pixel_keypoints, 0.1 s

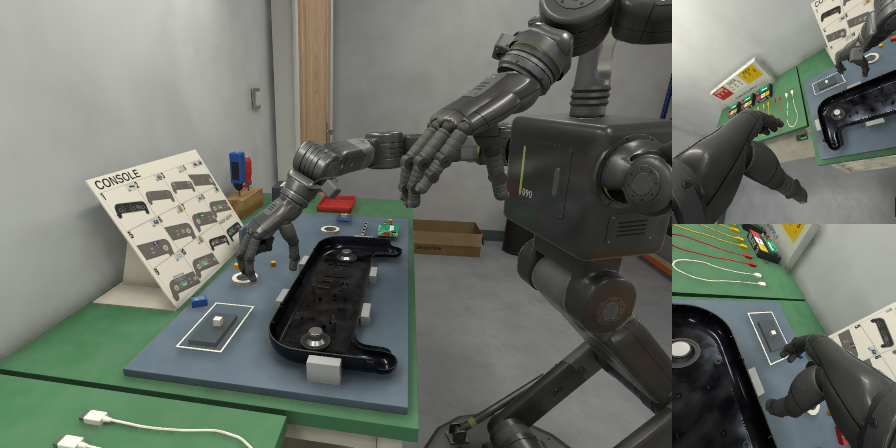R -124 87 766, 0 94 33, -89 15 -43, 69, tips 15 5 124, 24 89 125, 6 89 125, -10 40 66, -21 39 60. L 143 -38 475, -1 95 32, 99 -4 12, 96, tips 15 12 123, 21 -106 124, 4 -106 125, -13 -107 122, -28 -104 102. Base. Camera 428, 1 -95 -32

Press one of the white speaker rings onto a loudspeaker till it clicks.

R420468559443547550404557560t500500500i500500500m500500500r500500500l500500500 L628294500662449500571453500 B500500500
